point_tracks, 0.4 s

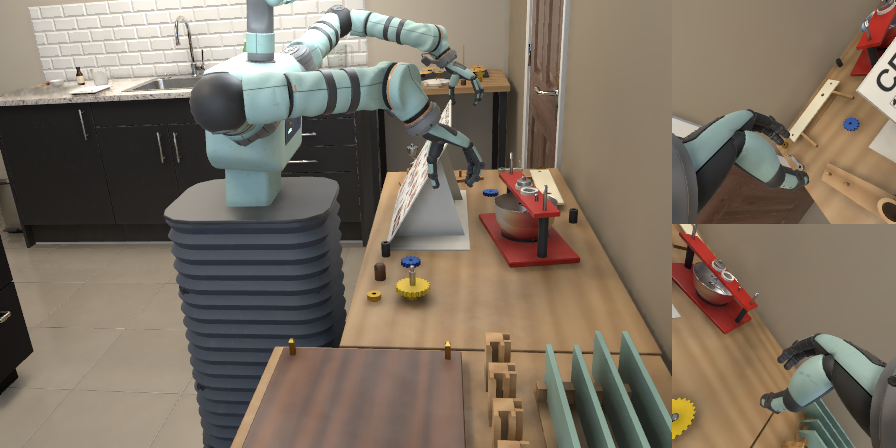R 206 -76 1121, 7 93 37, 100 -9 3, 46, tips 12 10 105, 20 68 106, 5 69 105. L 369 -353 1826, 7 93 37, -94 -7 34, 50, tips 13 -8 105, 20 -71 105, 5 -70 105. Base. Camera 605, -7 -93 -36
0: (451.4, 112.5, 1.077)
1: (433.2, 181.6, 1.119)
2: (470.2, 178.3, 1.122)
3: (0.012, 0.010, 0.105)
4: (0.020, 0.068, 0.106)
5: (0.005, 0.069, 0.105)
10: (463.7, 57.4, 1.782)
11: (451.3, 100.2, 1.838)
12: (475.8, 100.2, 1.814)
13: (0.013, -0.008, 0.105)
14: (0.020, -0.071, 0.105)
15: (0.005, -0.070, 0.105)
base: (0.000, 0.000, 0.000)

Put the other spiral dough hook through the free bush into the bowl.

0: (450.9, 112.2, 1.077)
1: (432.6, 181.4, 1.120)
2: (469.9, 178.1, 1.122)
4: (0.020, 0.069, 0.106)
5: (0.005, 0.068, 0.105)
10: (434.0, 71.1, 1.806)
11: (423.1, 112.4, 1.867)
12: (445.8, 113.5, 1.833)
14: (0.020, -0.070, 0.105)
